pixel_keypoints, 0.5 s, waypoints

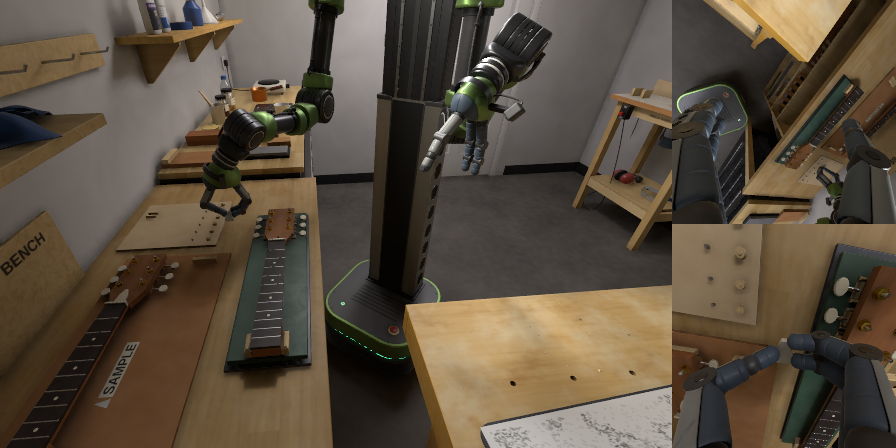R -285 -23 881, -2 83 55, 94 -17 28, 8, tips 0 -13 129, 12 12 130, -12 14 131. L 218 -112 624, -22 89 40, -78 8 -62, 126, tips 0 75 145, 12 -74 147, -12 -74 147. Base. Camera 557, -2 -83 -56

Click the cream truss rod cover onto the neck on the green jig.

R434437461434501466442499463t500503498i500499499m500497499 L637312500590409500633412500 B500500500
